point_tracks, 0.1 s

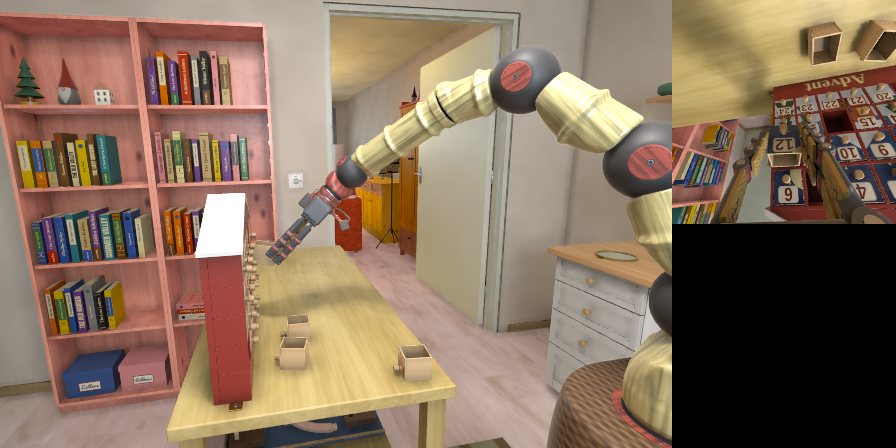R -148 69 933, -68 72 12, 2 19 -98, 49. Base. Camera 448, -2 -98 -19
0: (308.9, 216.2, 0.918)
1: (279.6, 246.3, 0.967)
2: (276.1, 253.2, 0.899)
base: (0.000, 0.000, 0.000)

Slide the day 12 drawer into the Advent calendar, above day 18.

0: (307.2, 216.8, 0.916)
1: (277.6, 247.1, 0.961)
2: (274.3, 253.5, 0.899)
